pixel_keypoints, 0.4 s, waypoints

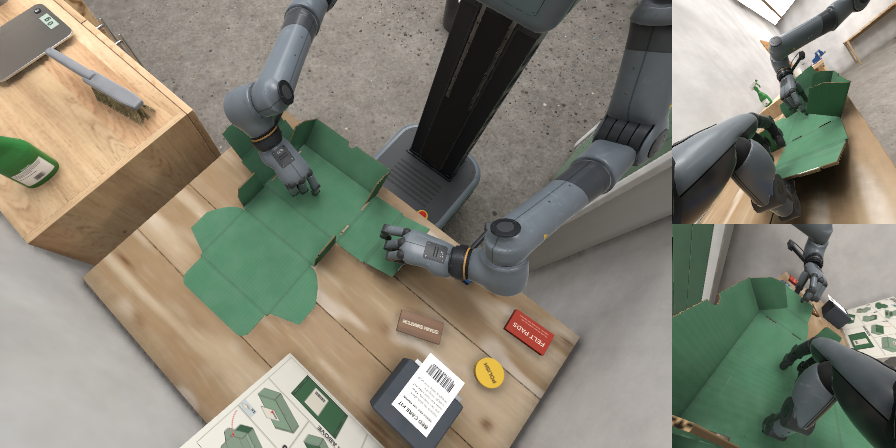R -85 -98 819, 3 34 94, 65 70 -27, 47, tips 16 2 123, 27 87 125, 6 44 74, -13 40 65. L 128 52 738, -40 17 90, 86 42 30, 28, tips 17 -16 107, 27 -76 109, 6 -44 75, -13 -40 67. Base. Camera 754, -2 -34 -94

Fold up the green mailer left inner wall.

R456402521454424519473455518t501501500i500502500m500500500r500500500 L581490422553512433536499435t500500500i499500500m500500500r500500500 B500500500
